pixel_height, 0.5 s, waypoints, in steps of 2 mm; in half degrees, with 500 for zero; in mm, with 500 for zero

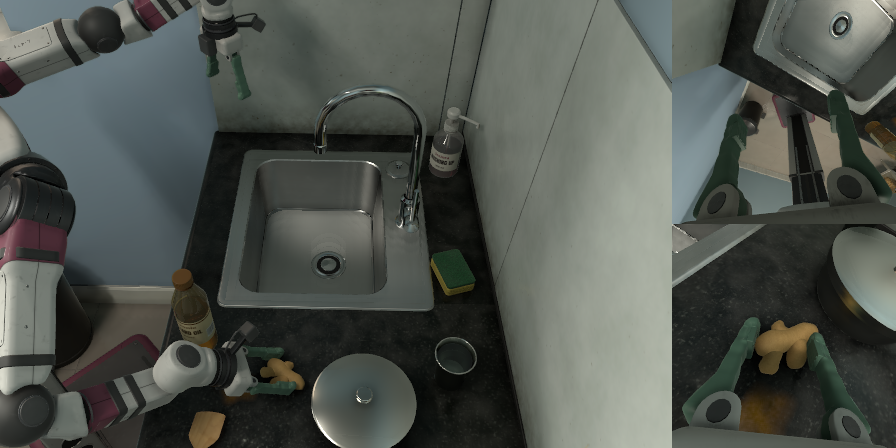R -96 996 523, 73 62 29, 37 0 -93, 59. L -227 725 1064, 0 100 0, 69 0 -73, 100. Camera 1857, 1 74 67, 100 -1 0

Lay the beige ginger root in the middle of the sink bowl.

R279366438500500500491 L227081565
